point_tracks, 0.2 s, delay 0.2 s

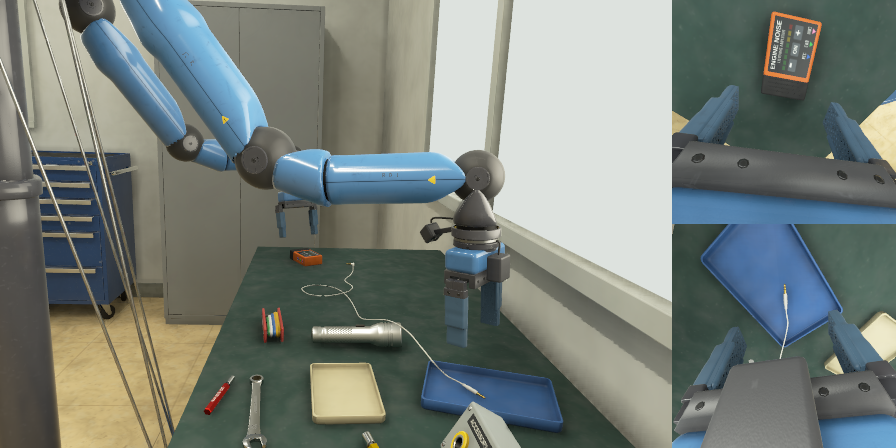R 207 153 733, 3 99 17, -68 15 -72, 94. L -111 24 1463, 9 100 0, -86 8 -51, 94. Base. Camera 400, 3 -98 -20
0: (474.8, 246.7, 0.713)
1: (490.5, 314.5, 0.774)
2: (454.3, 337.2, 0.692)
10: (293.9, 190.9, 1.463)
11: (280.2, 232.7, 1.434)
12: (314.4, 229.3, 1.492)
base: (0.000, 0.000, 0.000)

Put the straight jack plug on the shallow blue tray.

0: (474.8, 246.7, 0.713)
1: (490.5, 314.6, 0.774)
2: (454.3, 337.2, 0.692)
10: (293.2, 179.4, 1.464)
11: (279.3, 220.8, 1.434)
12: (313.6, 218.1, 1.492)
